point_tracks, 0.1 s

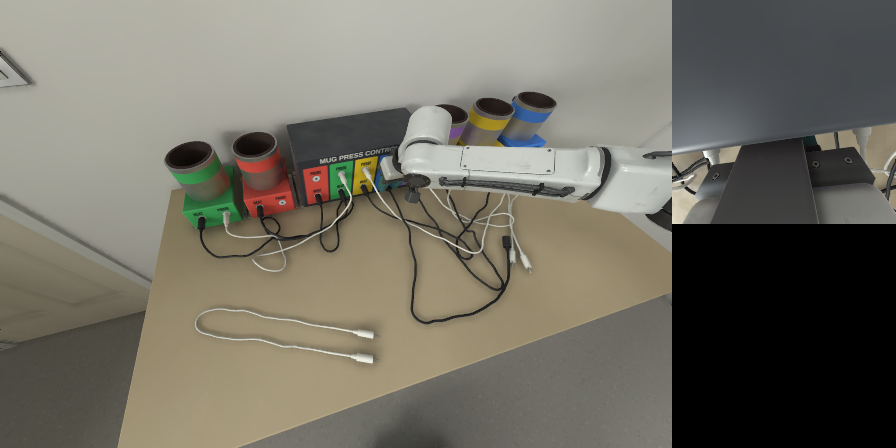R 146 -111 630, -10 25 96, 96 -21 15, 27. Base. Head -14 54. Camera 497, 0 -58 -81
0: (403.9, 161.9, 0.514)
1: (379.2, 185.2, 0.627)
2: (394.8, 182.1, 0.634)
base: (0.000, 0.000, 0.000)
head: (-0.252, 0.949)

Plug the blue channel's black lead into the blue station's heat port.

0: (404.0, 162.3, 0.513)
1: (379.3, 185.5, 0.625)
2: (394.9, 182.4, 0.632)
head: (-0.254, 0.950)
